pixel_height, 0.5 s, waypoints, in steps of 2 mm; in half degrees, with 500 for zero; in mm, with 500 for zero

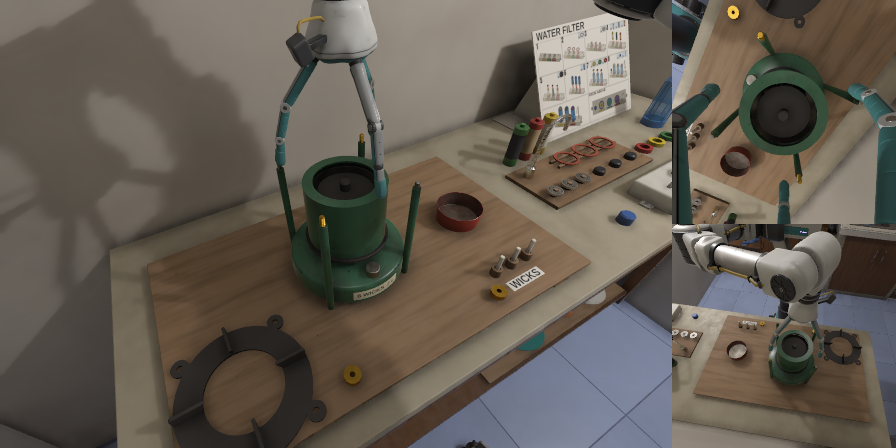R 0 269 429, 0 100 0, -49 0 87, 175, tips 0 -95 200, 83 48 200, -82 48 200. Camera 1322, -3 69 72, 100 5 0

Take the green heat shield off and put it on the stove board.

R344190494500500500475t500511500i491494500m508495500
